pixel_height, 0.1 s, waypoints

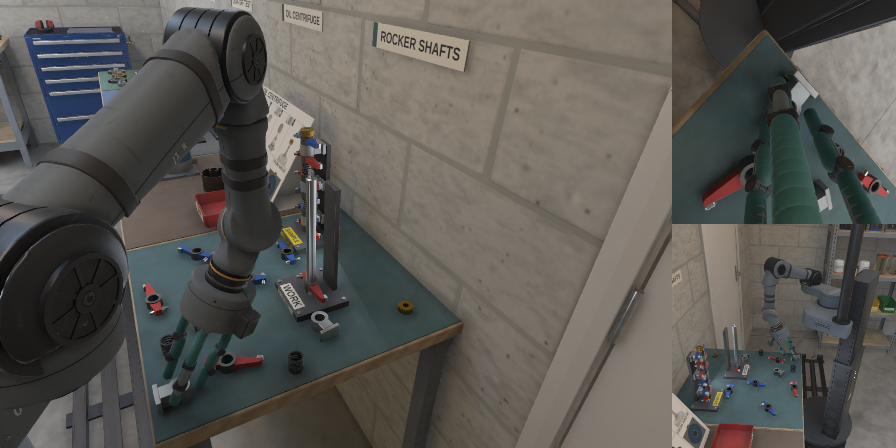R -231 578 451, -39 89 -22, -78 -45 -43, 47. Base. Camera 608, 2 51 86, 100 -3 0

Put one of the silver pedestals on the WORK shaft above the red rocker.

R181381030501500500482 B500500499
